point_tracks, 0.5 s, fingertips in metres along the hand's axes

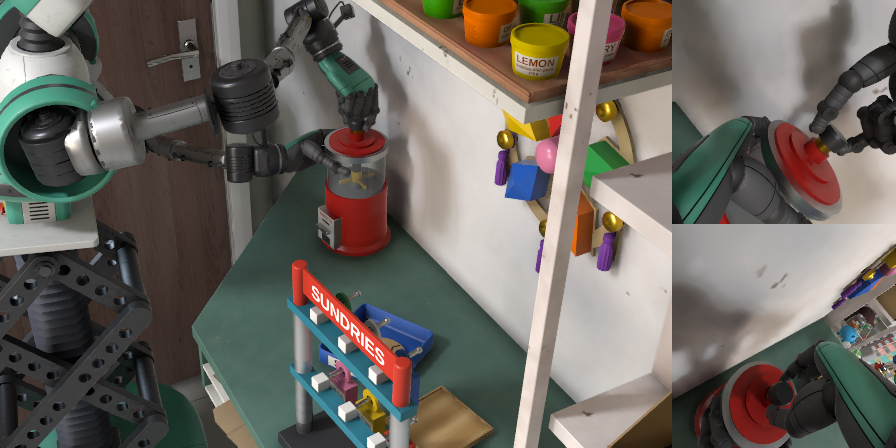R 39 -193 1821, 0 82 58, 80 34 -49, 17, tips 16 25 125, 15 69 126, 6 45 63, -10 43 56, -22 42 51. L 33 -133 1865, 96 27 -12, -25 55 -79, 96, tips 15 15 122, 20 -111 121, 4 -109 125, -13 -108 121, -29 -103 103. Base. Camera 1147, 0 -82 -57
0: (356.7, 62.0, 1.752)
1: (348.0, 117.4, 1.830)
2: (364.0, 123.2, 1.812)
3 thumb: (0.016, 0.025, 0.125)
4 index: (0.015, 0.069, 0.126)
5 middle: (0.006, 0.045, 0.063)
6 ring: (-0.010, 0.043, 0.056)
7 little: (-0.022, 0.042, 0.051)
10: (293.0, 138.2, 1.879)
11: (345.0, 169.5, 1.819)
12: (359.3, 139.5, 1.911)
13 thumb: (0.015, 0.015, 0.122)
14 index: (0.020, -0.111, 0.121)
15 middle: (0.004, -0.109, 0.125)
16 ring: (-0.013, -0.108, 0.121)
17 little: (-0.029, -0.103, 0.103)
base: (0.000, 0.000, 0.000)

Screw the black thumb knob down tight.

0: (356.2, 61.4, 1.750)
1: (345.5, 122.2, 1.812)
2: (365.8, 117.3, 1.827)
3 thumb: (0.015, 0.021, 0.125)
4 index: (0.015, 0.073, 0.126)
5 middle: (0.006, 0.043, 0.073)
6 ring: (-0.010, 0.041, 0.062)
7 little: (-0.021, 0.040, 0.058)
10: (292.9, 137.8, 1.879)
11: (345.0, 168.9, 1.819)
12: (359.1, 139.4, 1.910)
13 thumb: (0.015, -0.011, 0.127)
14 index: (0.020, -0.105, 0.123)
15 middle: (0.004, -0.095, 0.127)
16 ring: (-0.013, -0.099, 0.123)
17 little: (-0.029, -0.102, 0.104)
